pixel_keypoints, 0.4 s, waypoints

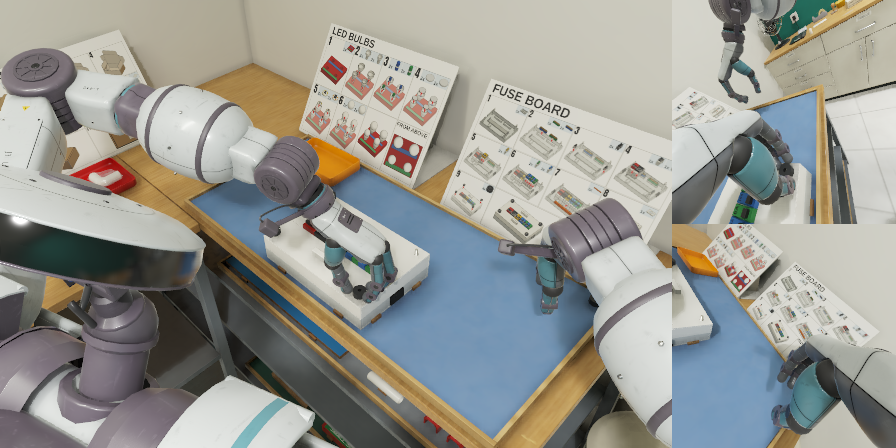R 346 108 906, 7 75 66, 33 -64 69, 38, tips 21 29 153, 34 87 154, 9 87 155. L 41 111 982, 6 75 66, -96 -14 25, 19, tips 22 -36 153, 34 -76 155, 9 -76 153. Camera 824, -6 -76 -65

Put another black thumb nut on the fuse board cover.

R758512550745603554731567549t500500500i500500500m500500500 L513481498501555500530561496t499505500i499491500m500493501
